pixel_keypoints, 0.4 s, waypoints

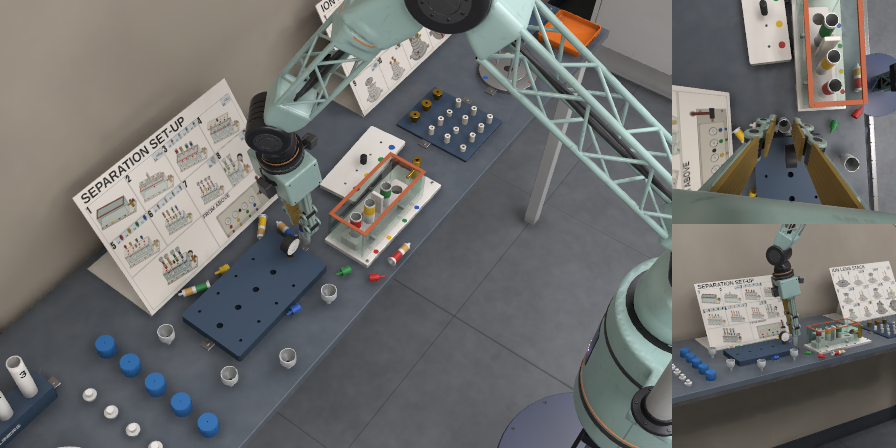R -70 -8 1815, 14 51 85, 66 59 -46, 33. Camera 1492, 1 -62 -78

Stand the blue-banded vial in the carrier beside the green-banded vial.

R456447500460485498472501502
